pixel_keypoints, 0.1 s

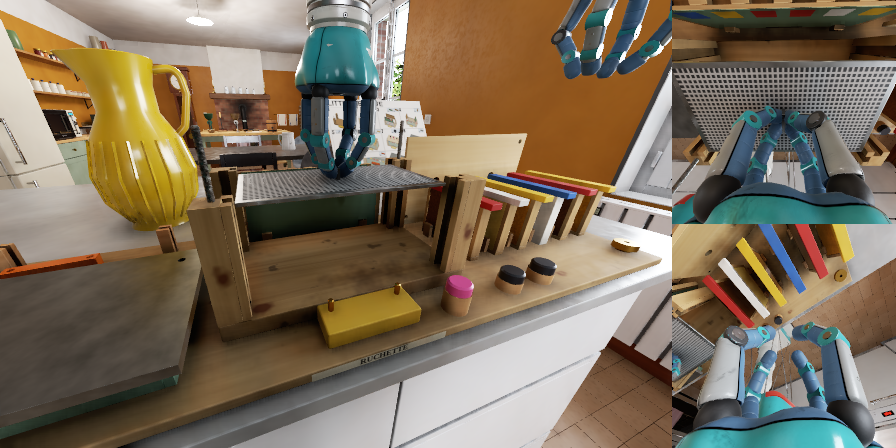R 304 -184 278, 0 91 41, 49 36 -80, 30, tips 0 -22 123, 21 0 123, 0 22 123, -21 0 123. L 0 -68 285, -2 90 43, 45 -37 81, 4, tips 0 8 123, 9 0 123, 0 -9 123, -8 0 122. Base. Head -17 24. Camera 209, 0 -91 -41

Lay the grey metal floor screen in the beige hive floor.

R818094499t500500500i500500500m500500500r500500500 L501273546502441531495446546t500488493i484503490m501514492r515503491 B500500500 E501500
